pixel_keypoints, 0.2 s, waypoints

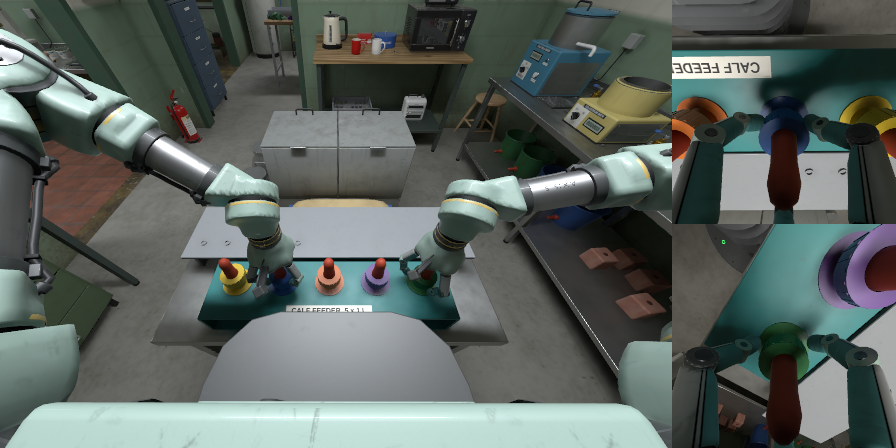R 213 124 538, 0 64 77, -17 -76 63, 60, tips 0 -38 146, 33 19 147, -33 19 147. L -131 121 535, 0 64 77, -87 38 -32, 49, tips 0 32 145, 28 -16 145, -28 -16 145. Base. Head 0 50. Camera 619, 0 -64 -77

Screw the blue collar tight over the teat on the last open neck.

R605534501592596506582556495t500504500i496498500m504498500 L433532502434583504455565499t500499500i498501500m502501500 B500500500
